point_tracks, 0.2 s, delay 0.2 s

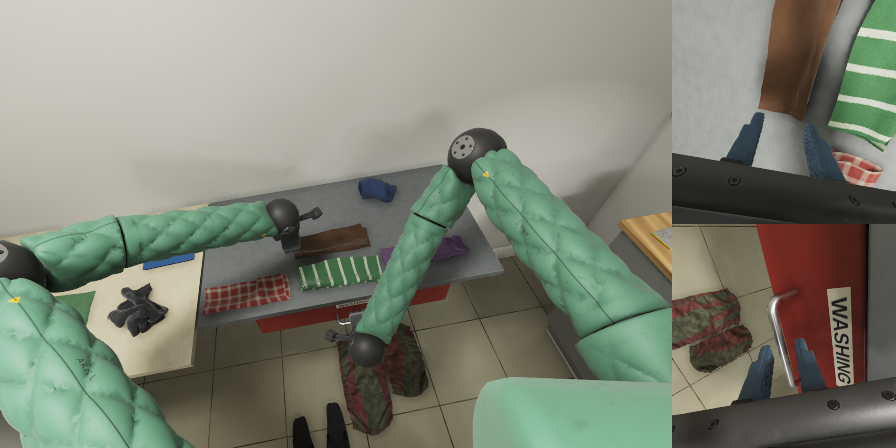R 63 293 1029, -5 -2 100, -17 -98 -2, 25. L -121 48 1016, 5 32 95, 21 92 -32, 45. Base. Camera 1645, -7 -65 -75
0: (361.0, 334.6, 0.909)
1: (357.4, 328.3, 1.029)
2: (354.9, 313.5, 1.028)
10: (286.7, 226.9, 0.903)
11: (296.0, 249.7, 1.006)
12: (292.4, 229.2, 1.027)
base: (0.000, 0.000, 0.000)

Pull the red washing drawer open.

0: (360.5, 333.1, 0.919)
1: (357.0, 327.1, 1.039)
2: (354.5, 312.5, 1.038)
